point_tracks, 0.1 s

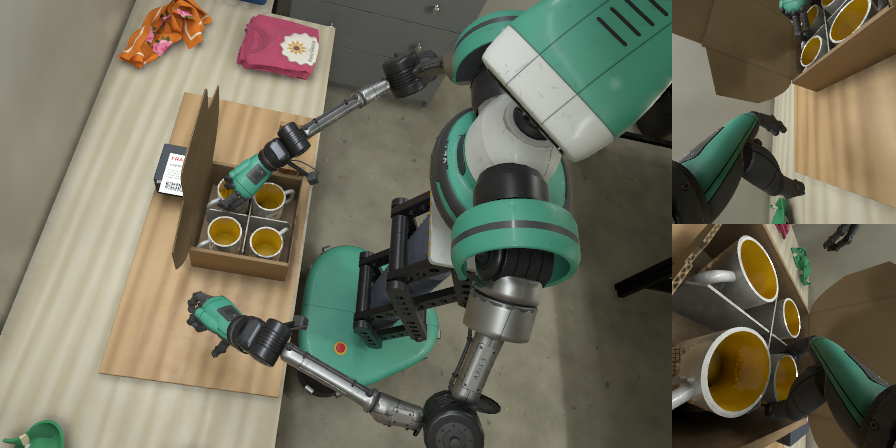R -252 -80 1277, -60 13 79, -47 74 -48, 73, tips 15 2 124, 24 90 126, 6 90 126, -10 43 56, -22 41 51. L -260 213 1031, -57 53 63, 47 84 -28, 84, tips 15 2 124, 24 -95 126, 6 -100 125, -10 -41 66, -21 -39 59. Base. Camera 1242, 19 -43 -88
0: (256.8, 181.7, 1.182)
1: (244.1, 177.8, 1.299)
2: (222.8, 204.3, 1.254)
3: (0.015, 0.002, 0.124)
4: (0.024, 0.090, 0.126)
5: (0.006, 0.090, 0.126)
6: (-0.010, 0.043, 0.056)
7: (-0.022, 0.041, 0.051)
10: (232.0, 303.6, 0.955)
11: (215.9, 352.6, 1.016)
12: (195.5, 306.2, 1.045)
13: (0.015, 0.002, 0.124)
14: (0.024, -0.095, 0.126)
15: (0.006, -0.100, 0.125)
16: (-0.010, -0.041, 0.066)
17: (-0.021, -0.039, 0.059)
base: (0.000, 0.000, 0.000)

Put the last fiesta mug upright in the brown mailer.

0: (256.8, 181.5, 1.182)
1: (244.3, 177.5, 1.299)
2: (222.7, 204.4, 1.254)
4: (0.024, 0.091, 0.126)
5: (0.006, 0.091, 0.125)
6: (-0.010, 0.044, 0.055)
7: (-0.021, 0.040, 0.052)
10: (220.9, 296.6, 0.937)
11: (212.8, 337.8, 1.016)
12: (189.6, 302.7, 1.029)
13: (0.015, -0.009, 0.124)
14: (0.023, -0.085, 0.126)
15: (0.006, -0.088, 0.125)
17: (-0.022, -0.039, 0.059)
